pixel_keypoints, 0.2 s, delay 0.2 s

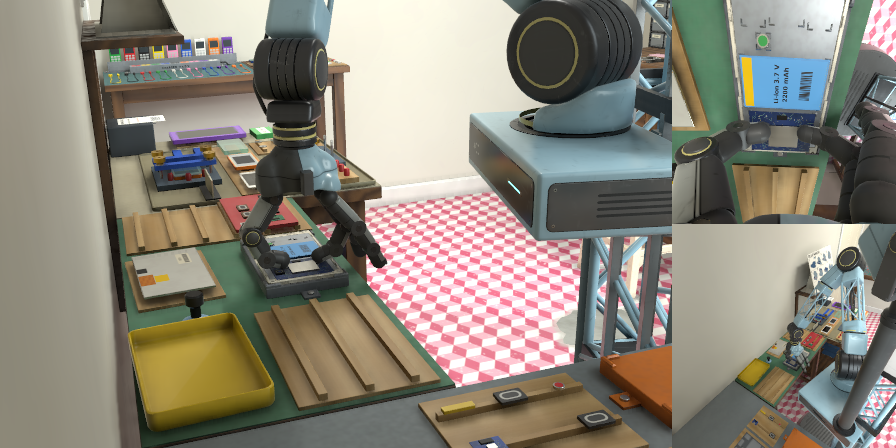R -51 56 1103, 3 94 33, 96 -12 27, 32, tips 0 -29 158, 30 101 173, 0 26 159, -30 109 169. Base. Camera 442, -4 -94 -33

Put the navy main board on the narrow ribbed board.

R460435499452556501476551497t500522489i500497501m500468481r500492505 B500500500
